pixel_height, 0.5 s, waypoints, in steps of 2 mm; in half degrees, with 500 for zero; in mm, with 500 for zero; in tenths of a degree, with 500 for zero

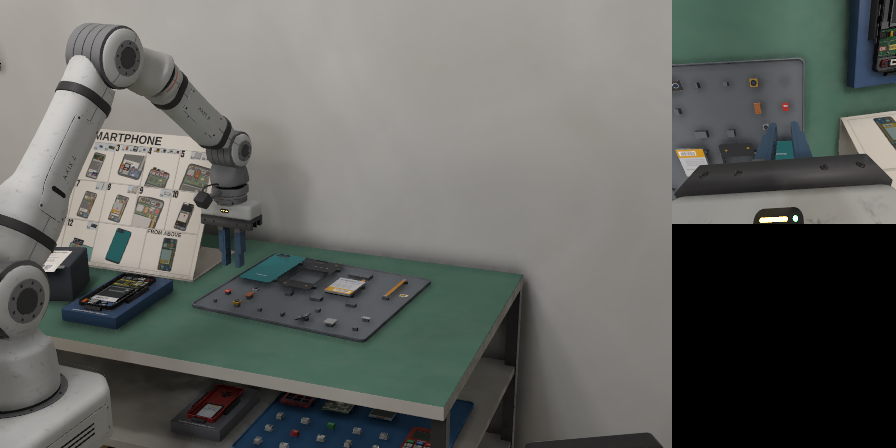R -207 667 1804, -1 100 -1, -91 0 42, 19. Base. Camera 1539, 0 31 95, 100 1 0

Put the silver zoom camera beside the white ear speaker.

R253274420501502499500 B499500500
